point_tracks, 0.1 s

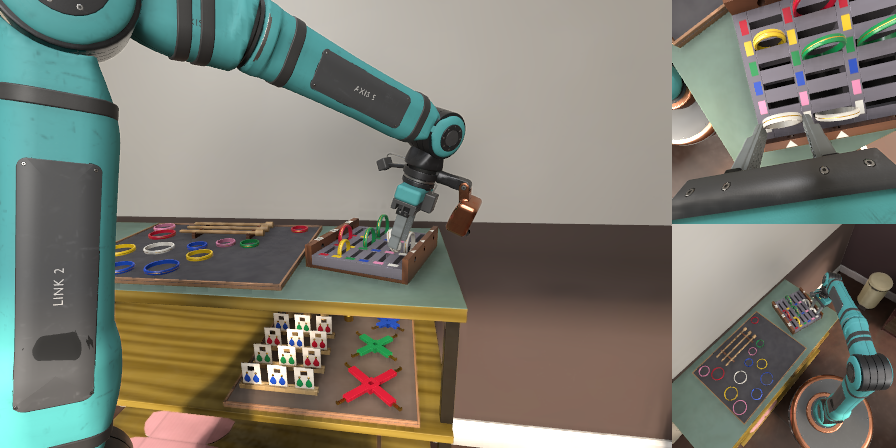R 130 30 764, -23 89 39, 46 -25 85, 50. Camera 314, -3 -96 -27
0: (416.3, 183.2, 0.717)
1: (392.3, 242.3, 0.734)
2: (402.9, 232.8, 0.793)

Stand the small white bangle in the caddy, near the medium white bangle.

0: (423.3, 190.6, 0.720)
1: (397.7, 248.4, 0.738)
2: (407.5, 238.9, 0.796)
